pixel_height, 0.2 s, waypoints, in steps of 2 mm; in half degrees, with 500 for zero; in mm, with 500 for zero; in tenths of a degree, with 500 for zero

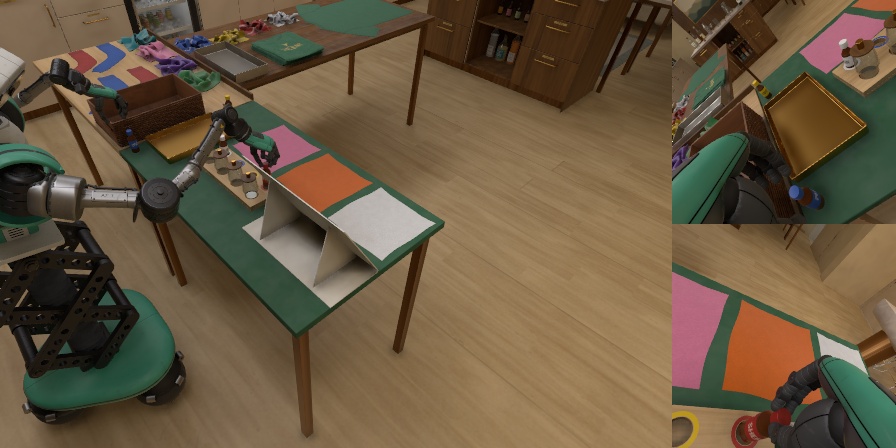R -224 851 1180, -1 100 0, 95 1 30, 11, tips 15 35 125, 23 59 125, 6 63 126, -10 42 56, -22 42 51. L -776 800 1373, -1 100 1, -75 0 -67, 41, tips 15 -19 124, 21 -75 125, 4 -75 125, -12 -76 122, -27 -78 110. Base. Camera 1792, 1 69 72, 100 -2 0

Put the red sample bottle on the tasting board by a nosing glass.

R264163469500500500490t501514495i499494498m500490496r500500500l501499500 L114117496500500500501t501501500i500501500m500500500r500500500l500500500 B500500500
